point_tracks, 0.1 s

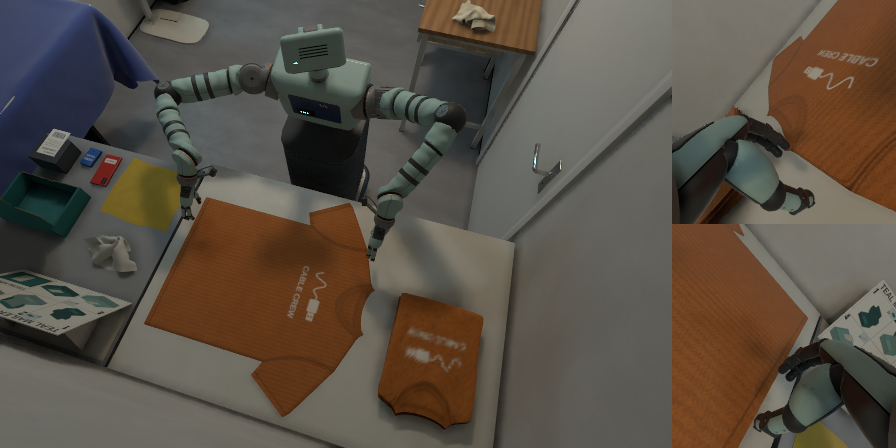R -495 -51 1373, -1 42 91, -28 87 -41, 51, tips 12 8 105, 18 71 106, 4 71 105. L 123 80 1303, 0 41 91, 28 -87 39, 52, tips 13 -7 104, 18 -71 106, 4 -71 105. Base. Camera 1315, 1 -42 -91
0: (182.4, 191.6, 1.264)
1: (198.5, 199.9, 1.387)
2: (189.8, 217.2, 1.358)
3: (0.012, 0.008, 0.105)
4: (0.018, 0.071, 0.106)
5: (0.004, 0.071, 0.105)
10: (375.3, 233.0, 1.194)
11: (374.5, 237.3, 1.317)
12: (369.2, 256.7, 1.289)
13: (0.013, -0.007, 0.104)
14: (0.018, -0.071, 0.106)
15: (0.004, -0.071, 0.105)
base: (0.000, 0.000, 0.000)

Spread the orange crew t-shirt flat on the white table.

0: (183.2, 194.0, 1.273)
1: (199.2, 202.0, 1.396)
2: (190.5, 219.3, 1.367)
3: (0.012, 0.007, 0.105)
4: (0.018, 0.072, 0.106)
5: (0.003, 0.071, 0.105)
10: (367.5, 242.1, 1.203)
11: (367.2, 245.9, 1.326)
12: (361.8, 265.2, 1.297)
13: (0.012, -0.007, 0.105)
